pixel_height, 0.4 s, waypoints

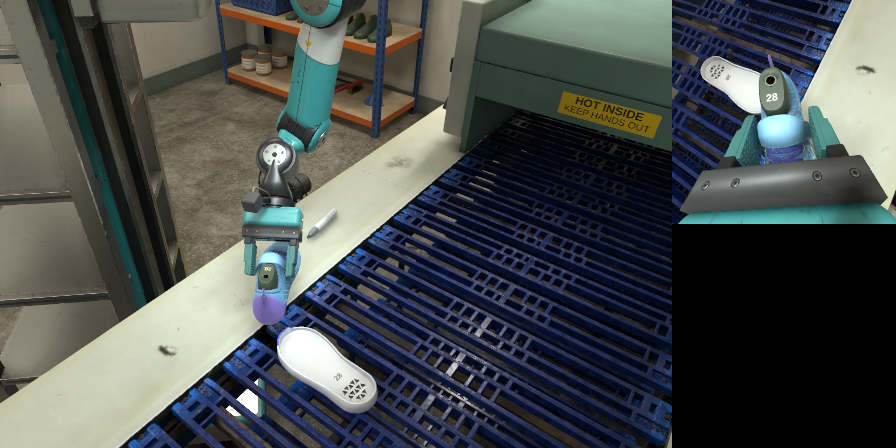R -107 586 633, -5 68 -73, -100 0 7, 57. Camera 688, 0 61 79, 100 -1 0

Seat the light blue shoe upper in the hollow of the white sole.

R298299104503449501481
